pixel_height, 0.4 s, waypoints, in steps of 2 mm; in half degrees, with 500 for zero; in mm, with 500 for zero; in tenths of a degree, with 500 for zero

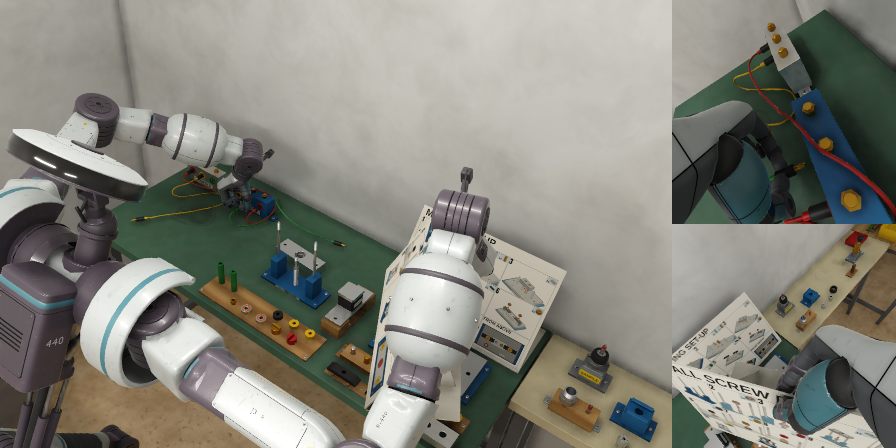R 275 865 960, -35 75 56, 86 50 -12, 0, tips 21 49 153, 30 65 153, 5 67 154. L -241 1316 1656, 19 97 -14, 85 -23 -46, 0, tips 23 -44 132, 28 -70 135, 9 -56 78. Base. Camera 2150, 4 63 77, 100 -6 0

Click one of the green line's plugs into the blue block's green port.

R445259643500500500500t506542477i499473485m502486493 L239208419500499500500t507480490i503520487m500500500
